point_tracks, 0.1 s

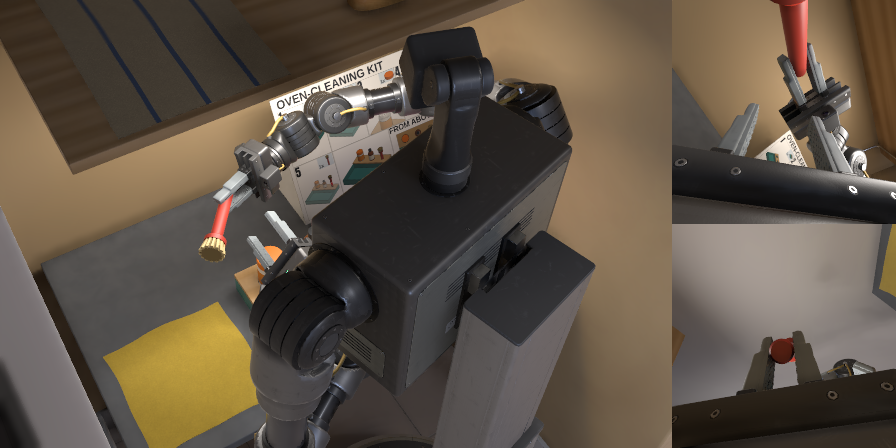R -206 -38 1532, -62 64 -45, 15 66 73, 21. L -135 11 1549, -56 -71 41, 55 -70 -46, 56. Base. Camera 2306, 1 -64 -77
0: (265.2, 161.9, 1.586)
1: (219.5, 194.4, 1.517)
2: (225.1, 209.6, 1.547)
10: (297.7, 277.1, 1.500)
11: (272.8, 214.5, 1.532)
12: (251.9, 243.0, 1.567)
base: (0.000, 0.000, 0.000)

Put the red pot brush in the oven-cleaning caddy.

0: (265.5, 162.4, 1.586)
1: (220.4, 196.7, 1.521)
2: (224.6, 207.9, 1.542)
10: (297.9, 279.5, 1.493)
11: (262.6, 218.9, 1.503)
12: (245.9, 246.7, 1.547)
